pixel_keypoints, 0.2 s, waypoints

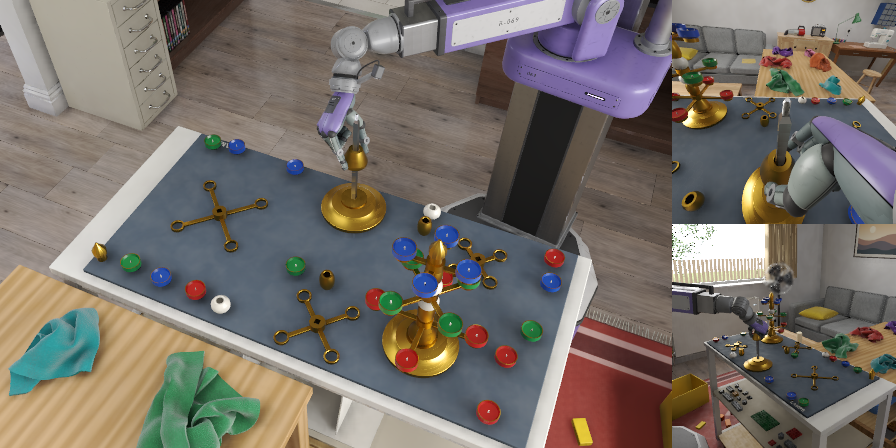R 38 -145 1427, 42 78 47, -73 59 -33, 21, tips 16 19 122, 17 78 123, 7 33 70, -8 29 64, -17 31 56. Base. Camera 1163, 0 -65 -76

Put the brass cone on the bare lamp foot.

R493357531520421528511431532t504533488i503464492m500499500r500500499l501500501 B500501500
